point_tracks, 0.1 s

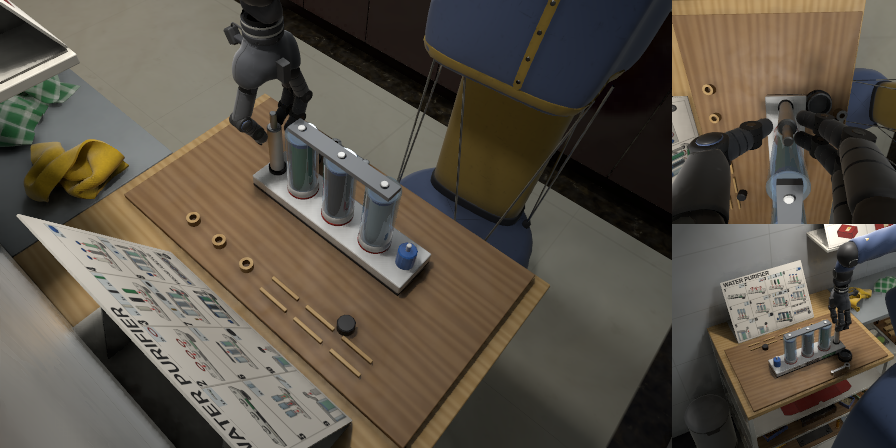R -108 -167 856, -3 58 81, 72 -55 42, 29, tips 0 -26 177, 15 25 178, -15 25 178. Camera 760, 4 -58 -82
0: (265.7, 66.4, 0.758)
1: (260.2, 131.9, 0.846)
2: (282.4, 118.5, 0.866)
3: (0.000, -0.026, 0.177)
4: (0.015, 0.025, 0.178)
5: (-0.015, 0.025, 0.178)

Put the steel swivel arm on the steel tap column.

0: (265.3, 52.7, 0.740)
1: (259.7, 121.1, 0.827)
2: (282.5, 107.7, 0.848)
3: (0.000, -0.026, 0.176)
5: (-0.015, 0.026, 0.178)
